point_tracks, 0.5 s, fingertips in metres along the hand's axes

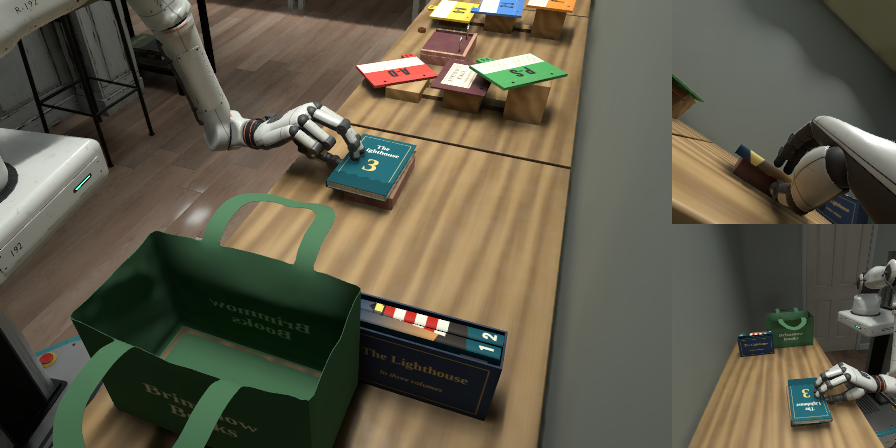R 26 -137 1075, 80 59 3, 43 -54 -72, 23, tips 21 45 177, 34 90 179, 9 89 178, -14 57 93, -30 55 84. Base. Camera 631, 0 -76 -65
0: (300.5, 121.2, 1.072)
1: (343.1, 162.8, 1.091)
2: (352.5, 149.4, 1.060)
3 thumb: (0.021, 0.045, 0.177)
4 index: (0.034, 0.090, 0.179)
5 middle: (0.009, 0.089, 0.178)
6 ring: (-0.014, 0.057, 0.093)
7 little: (-0.030, 0.055, 0.084)
base: (0.000, 0.000, 0.000)

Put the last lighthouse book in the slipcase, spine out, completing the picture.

0: (301.4, 121.1, 1.071)
1: (346.2, 159.5, 1.083)
2: (350.9, 152.8, 1.067)
3 thumb: (0.025, 0.080, 0.164)
4 index: (0.031, 0.071, 0.173)
5 middle: (0.008, 0.072, 0.171)
6 ring: (-0.014, 0.057, 0.089)
7 little: (-0.029, 0.055, 0.080)
